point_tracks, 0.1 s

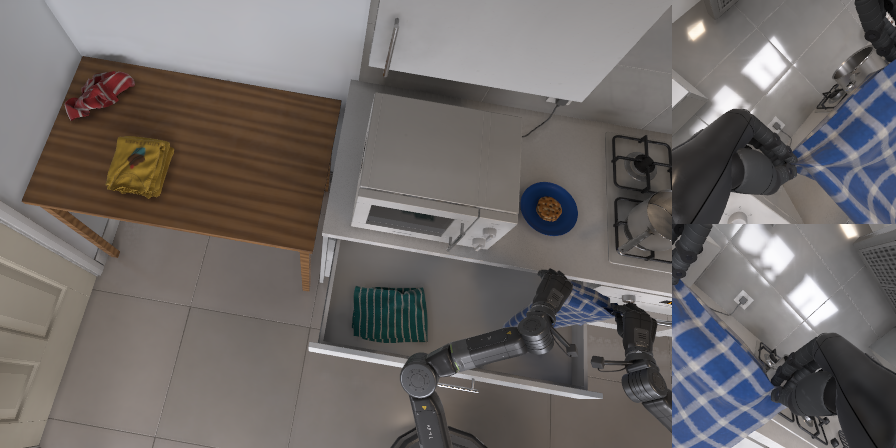R 763 241 1309, 19 -17 97, 17 -96 -21, 0, tips 15 42 125, 23 56 126, 4 55 127, -13 47 121, -27 49 110. L 589 162 1328, 19 -17 97, -58 78 25, 0, tips 16 -42 125, 22 -53 126, 5 -50 124, -12 -47 121, -28 -49 110. Base. Camera 2441, 5 -34 -94
0: (636.3, 329.6, 1.193)
1: (617.1, 315.9, 1.311)
2: (619.2, 309.0, 1.307)
3: (0.015, 0.042, 0.125)
4: (0.023, 0.056, 0.126)
5: (0.004, 0.055, 0.127)
6: (-0.013, 0.047, 0.121)
7: (-0.027, 0.049, 0.110)
10: (562.0, 296.0, 1.212)
11: (547.9, 284.9, 1.331)
12: (553.0, 279.4, 1.326)
13: (0.016, -0.042, 0.125)
14: (0.022, -0.053, 0.126)
15: (0.005, -0.050, 0.124)
16: (-0.012, -0.047, 0.121)
17: (-0.028, -0.049, 0.110)
base: (0.000, 0.000, 0.000)

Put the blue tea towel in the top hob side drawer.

0: (632.3, 321.4, 1.213)
1: (613.6, 309.6, 1.331)
2: (615.7, 302.8, 1.327)
3: (0.020, 0.082, 0.103)
4: (0.019, 0.033, 0.115)
5: (0.005, 0.040, 0.120)
7: (-0.027, 0.049, 0.109)
10: (559.7, 287.1, 1.233)
11: (546.0, 277.8, 1.351)
12: (551.0, 272.5, 1.347)
13: (0.021, -0.079, 0.103)
14: (0.019, -0.029, 0.115)
15: (0.005, -0.040, 0.120)
